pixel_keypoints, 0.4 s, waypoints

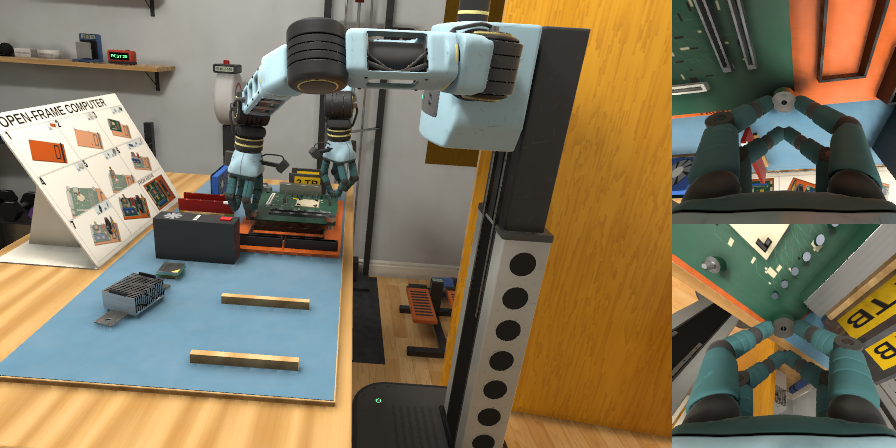R 9 -93 1229, 1 91 41, -64 -31 71, 16, tips 18 -16 130, 19 16 130, -19 5 127, -19 -4 127. L -208 -36 1039, -15 92 36, -16 34 -93, 17, tips 19 17 130, 19 -17 131, -19 -5 126, -19 5 126. Base. Camera 396, 6 -93 -35

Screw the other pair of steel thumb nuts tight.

R503380498505449498503446492t500532481i500456467m500467472r500533471 L414396504407474520415472499t499470482i500546464m500532473r500468473 B500500500
